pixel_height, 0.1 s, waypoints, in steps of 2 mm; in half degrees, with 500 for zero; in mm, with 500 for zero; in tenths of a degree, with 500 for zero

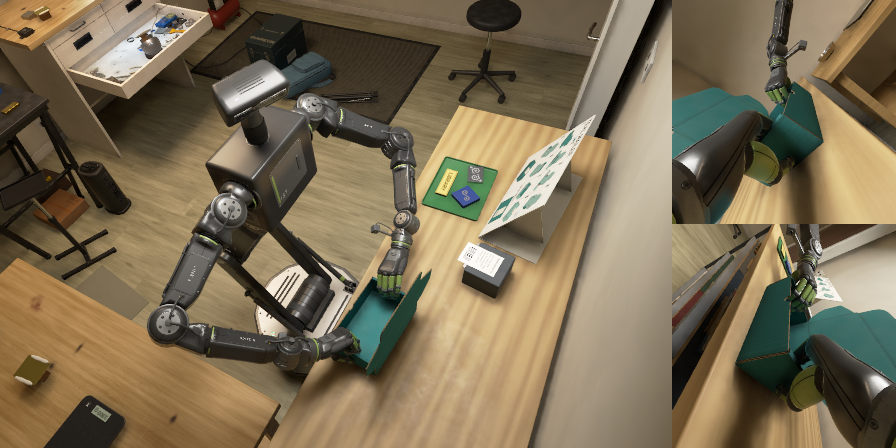R -83 1246 491, 51 84 -19, 64 -21 74, 2, tips 9 30 123, 24 46 124, 7 49 126, -10 43 55, -22 41 50. L 27 1251 679, -2 81 -59, 50 52 69, 9, tips 15 -34 123, 21 -59 123, 5 -57 124, -12 -61 121, -27 -71 109. Base. Camera 2138, -8 79 60, 99 11 0

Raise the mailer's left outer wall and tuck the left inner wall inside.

R352355439501500502498t509533485i493483490m496479486r500499502l500500500 L389291446493498504491t506467484i499511497m500505497r500505498l498508499 B500500500
